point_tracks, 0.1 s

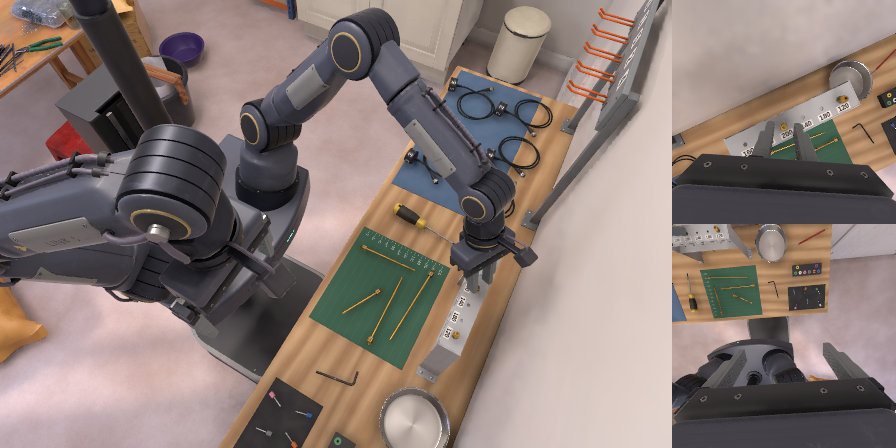R -122 77 518, 1 49 87, -49 76 -42, 110. L 283 113 821, 19 72 67, -86 44 -24, 27. Base. Camera 1036, -1 -49 -87
0: (210.4, 242.0, 0.413)
1: (266.2, 244.2, 0.545)
2: (204.1, 331.2, 0.491)
10: (482.1, 238.5, 0.740)
11: (469.6, 286.5, 0.815)
12: (488.3, 275.1, 0.826)
base: (0.000, 0.000, 0.000)

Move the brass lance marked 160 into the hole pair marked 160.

0: (210.4, 241.9, 0.413)
1: (266.2, 244.1, 0.545)
2: (204.2, 331.1, 0.491)
10: (480.8, 241.6, 0.748)
11: (468.4, 288.7, 0.824)
12: (486.9, 277.4, 0.835)
